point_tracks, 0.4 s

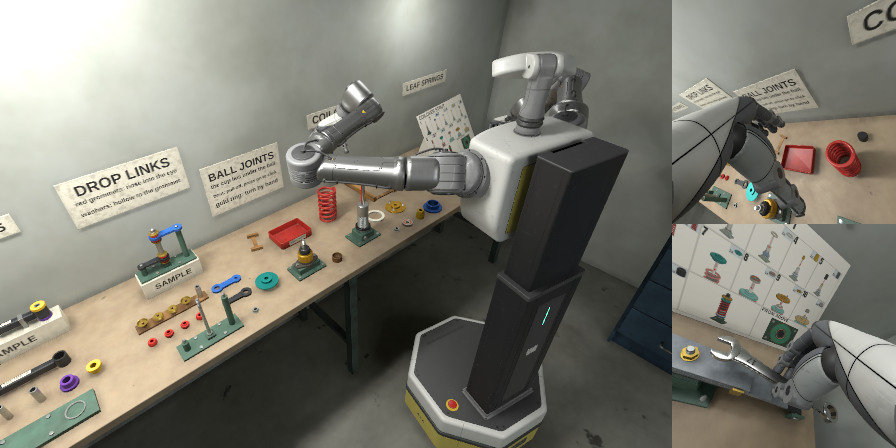R 816 -435 1969, 3 79 61, -45 -53 71, 12, tips 16 34 134, 25 63 136, 5 62 134, -11 46 60. L -20 -281 1415, 4 80 59, 96 12 -24, 104, tips 9 10 133, 25 -112 135, 6 -113 135, -11 -113 131. Base. Camera 987, -5 -80 -60
0: (499.0, 115.9, 1.895)
1: (495.9, 139.5, 1.957)
2: (491.3, 137.2, 1.980)
3: (0.016, 0.034, 0.134)
4: (0.025, 0.063, 0.136)
5: (0.005, 0.062, 0.134)
6: (-0.011, 0.046, 0.060)
10: (327.8, 115.5, 1.343)
11: (345.8, 148.3, 1.400)
12: (313.6, 145.7, 1.429)
13: (0.009, 0.010, 0.133)
14: (0.025, -0.112, 0.135)
15: (0.006, -0.113, 0.135)
16: (-0.011, -0.113, 0.131)
base: (0.000, 0.000, 0.000)

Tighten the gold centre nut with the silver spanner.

0: (496.4, 120.1, 1.907)
1: (493.5, 143.2, 1.970)
2: (490.4, 141.9, 1.985)
3: (0.019, 0.061, 0.124)
4: (0.023, 0.050, 0.130)
5: (0.005, 0.048, 0.127)
6: (-0.011, 0.045, 0.061)
10: (327.8, 115.5, 1.344)
11: (345.8, 148.3, 1.400)
12: (313.7, 145.7, 1.429)
